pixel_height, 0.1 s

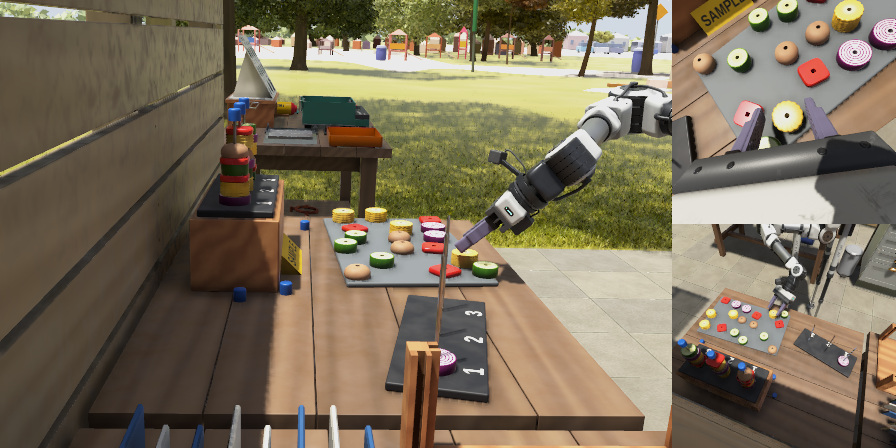R 247 346 1203, -65 70 27, 38 -1 92, 56. Base. Camera 403, 1 26 97, 100 -3 0

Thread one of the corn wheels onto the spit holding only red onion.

R466242051 B500500500
